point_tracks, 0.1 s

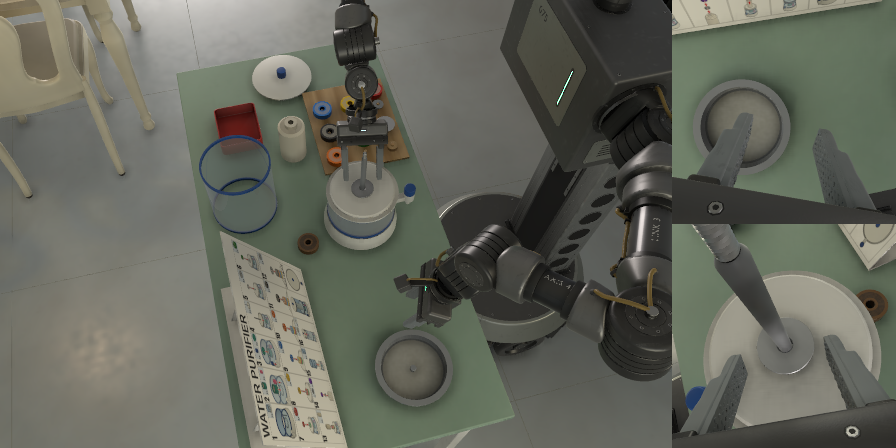R 61 -113 1429, 3 93 35, -100 4 -2, 64. L 146 163 1211, -35 42 84, 14 -86 48, 50. Camera 2077, 0 -49 -87
0: (360.8, 121.1, 1.387)
1: (380.0, 172.7, 1.430)
2: (343.2, 174.1, 1.428)
10: (441.0, 287.1, 1.110)
11: (412.2, 290.9, 1.228)
12: (409.2, 324.8, 1.194)

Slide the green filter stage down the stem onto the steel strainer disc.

0: (363.8, 104.3, 1.417)
1: (380.6, 156.2, 1.459)
2: (344.4, 155.8, 1.459)
10: (441.1, 286.4, 1.110)
11: (412.3, 290.3, 1.228)
12: (409.3, 324.2, 1.194)
